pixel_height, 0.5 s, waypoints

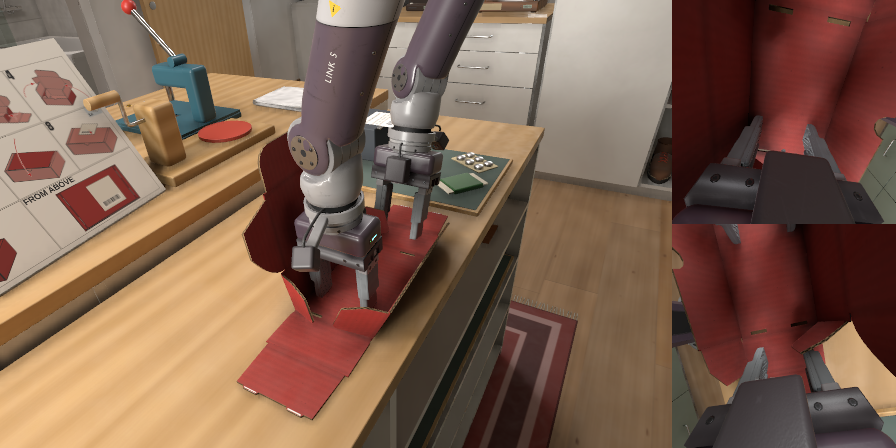R 72 383 591, -16 96 -23, -85 -1 52, 50. L -16 392 447, 3 100 6, 85 1 -52, 59. Base. Camera 407, -4 53 84, 100 7 0

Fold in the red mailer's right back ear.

R393238026502500498499 L347297007501500499501 B500500500
